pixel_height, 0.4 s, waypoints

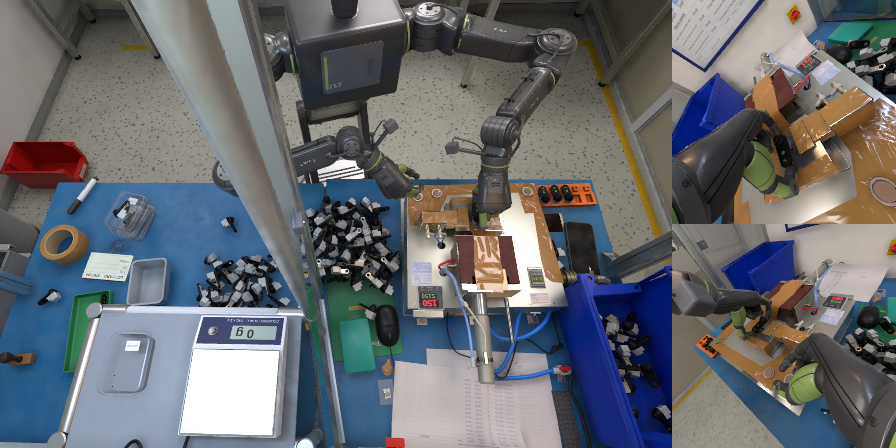R 188 859 509, 68 65 34, 32 14 -94, 6, tips 15 32 124, 15 62 125, 6 44 74, -10 40 66, -21 38 59. L 334 883 422, 4 100 -3, 1 3 100, 34, tips 16 -13 111, 16 -80 112, 7 -45 64, -10 -42 57, -21 -41 52. Base. Camera 1014, -3 91 41, 100 3 0

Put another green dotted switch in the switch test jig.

R417180155500500500499t500500500i500500500m500500500r500500500l501500500 L475214126500500500485t500496499i500503500m500500501r500500500l500500500 B500500500
